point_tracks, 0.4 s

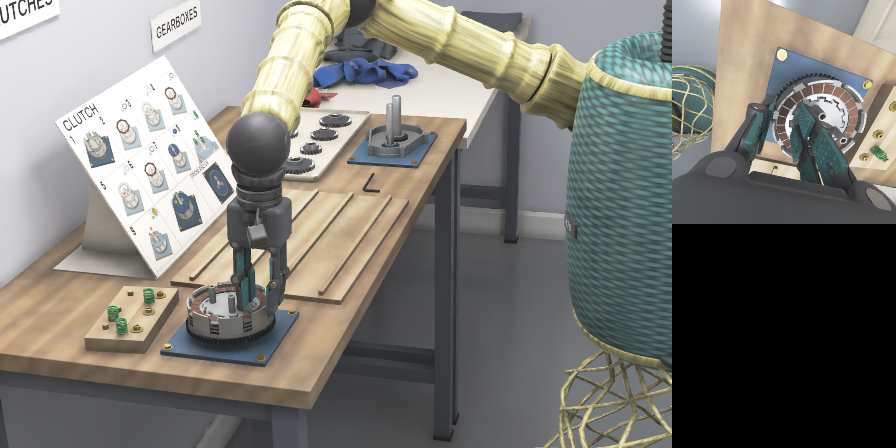R -109 102 1616, -2 91 41, -96 -12 24, 31. Base. Camera 793, -3 -92 -39
0: (258.6, 217.3, 1.568)
1: (276.3, 295.8, 1.610)
2: (243.0, 291.0, 1.622)
base: (0.000, 0.000, 0.000)

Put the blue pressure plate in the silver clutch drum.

0: (257.3, 194.6, 1.559)
1: (273.5, 274.0, 1.602)
2: (243.4, 269.8, 1.613)
